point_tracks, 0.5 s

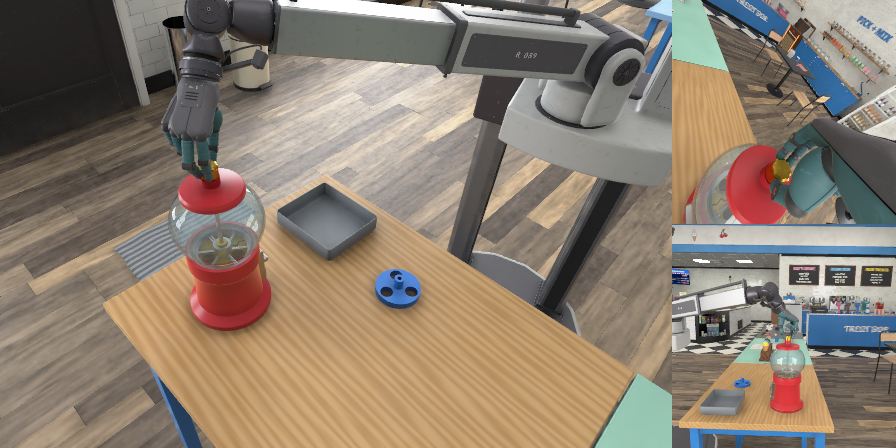R -211 -97 801, -4 73 68, -17 67 -72, 25, tips 13 29 121, 23 69 123, 5 68 122, -8 28 64, -17 31 56. Base. Camera 835, 3 -73 -68
0: (195.7, 98.5, 0.719)
1: (212.2, 156.5, 0.817)
2: (202.2, 172.4, 0.785)
3: (0.013, 0.029, 0.121)
4: (0.023, 0.069, 0.123)
5: (0.005, 0.068, 0.122)
6: (-0.008, 0.028, 0.064)
7: (-0.017, 0.031, 0.056)
base: (0.000, 0.000, 0.000)

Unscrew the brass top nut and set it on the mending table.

0: (196.8, 98.6, 0.720)
1: (222.8, 160.5, 0.811)
2: (193.9, 168.5, 0.792)
3: (0.014, 0.027, 0.120)
4: (0.023, 0.072, 0.124)
5: (0.006, 0.071, 0.122)
